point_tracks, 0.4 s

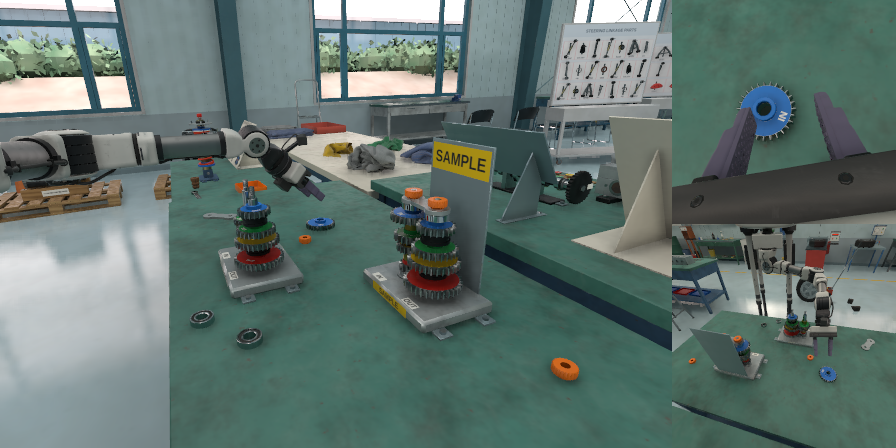R -61 -82 1017, 59 50 63, 60 24 -76, 52. Base. Camera 389, -3 -94 -35
0: (282.3, 166.7, 0.942)
1: (305.3, 190.5, 1.045)
2: (320.0, 195.3, 0.990)
base: (0.000, 0.000, 0.000)

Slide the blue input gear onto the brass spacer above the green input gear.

0: (291.7, 183.6, 1.013)
1: (312.1, 204.3, 1.117)
2: (326.3, 209.4, 1.063)
